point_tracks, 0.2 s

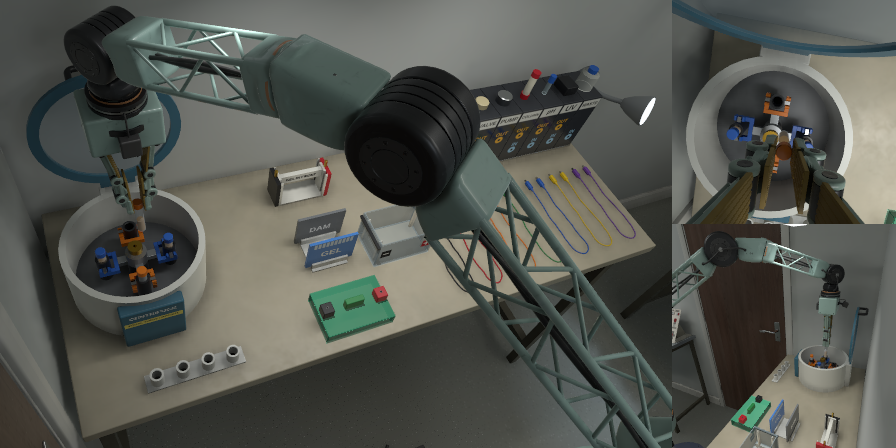R -372 -48 1097, -14 61 78, 89 -26 37, 18. Base. Camera 1997, 16 -59 -79
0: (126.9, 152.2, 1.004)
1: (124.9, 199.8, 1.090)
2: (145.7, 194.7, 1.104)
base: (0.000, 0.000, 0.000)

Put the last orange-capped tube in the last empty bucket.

0: (116.1, 148.3, 1.034)
1: (114.5, 193.9, 1.122)
2: (133.9, 189.4, 1.136)
